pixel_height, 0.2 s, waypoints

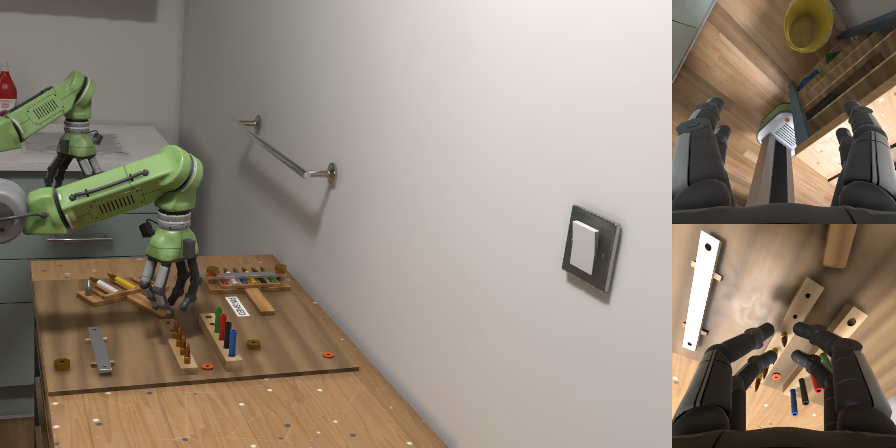R -251 614 1519, 0 100 0, 63 0 78, 20, tips 18 -18 147, 18 18 147, -18 16 146, -18 -17 147. L -595 576 2106, 0 100 0, 90 0 -44, 126, tips 18 74 147, 18 -74 147, -18 -74 147, -18 74 147. Base. Camera 701, 3 27 96, 100 -9 0

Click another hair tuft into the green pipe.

R169318056500500500501t500499500i500500500m500500500r500500500 L075190125500500500500 B500500500
